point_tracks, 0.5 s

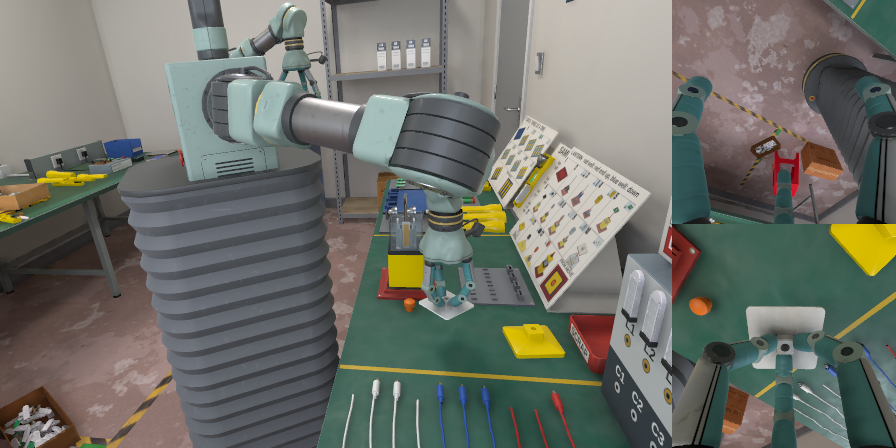R 208 141 781, 9 93 37, 7 36 -93, 14, tips 0 -16 146, 16 10 147, -10 6 146. L -117 -411 1339, 8 93 37, 75 18 -63, 142, tips 0 82 147, 71 -41 147, -71 -41 147. Base. Camera 532, -8 -93 -37
0: (444.2, 239.5, 0.736)
1: (440.7, 291.7, 0.797)
2: (446.2, 301.2, 0.765)
3: (0.000, -0.016, 0.146)
4: (0.016, 0.010, 0.147)
5: (-0.010, 0.006, 0.146)
10: (295.0, 59.0, 1.295)
11: (317.3, 97.9, 1.288)
12: (282.8, 98.5, 1.390)
13: (0.000, 0.082, 0.147)
14: (0.071, -0.041, 0.147)
15: (-0.071, -0.041, 0.147)
base: (0.000, 0.000, 0.000)

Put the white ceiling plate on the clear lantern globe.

0: (427.0, 160.5, 0.754)
1: (424.0, 219.0, 0.807)
2: (429.7, 222.2, 0.789)
3: (0.000, -0.010, 0.144)
4: (0.008, 0.004, 0.143)
5: (-0.003, 0.002, 0.142)
10: (294.9, 59.1, 1.295)
11: (317.2, 97.9, 1.288)
12: (282.8, 98.5, 1.390)
